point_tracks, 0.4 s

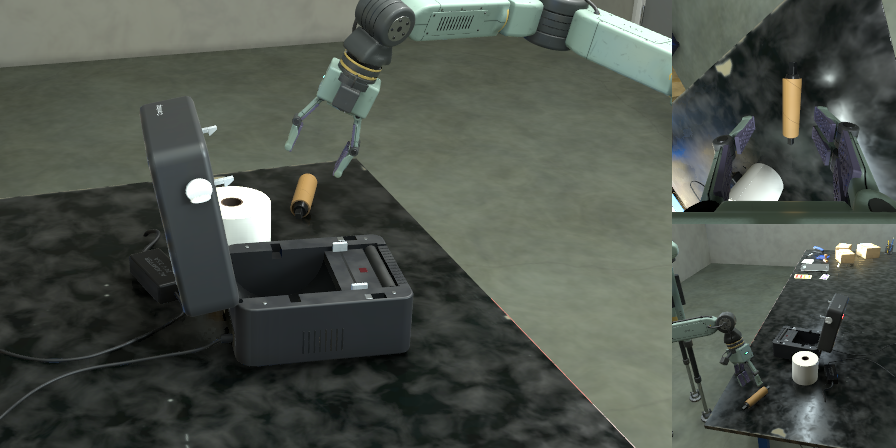R -31 -113 1776, -42 79 44, 90 42 11, 74. Camera 768, 3 -90 -44
0: (348.0, 87.3, 1.724)
1: (288.7, 138.7, 1.771)
2: (342.1, 164.1, 1.781)

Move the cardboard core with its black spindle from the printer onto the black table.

0: (371.3, 76.6, 1.713)
1: (301.6, 118.4, 1.754)
2: (354.2, 153.3, 1.771)
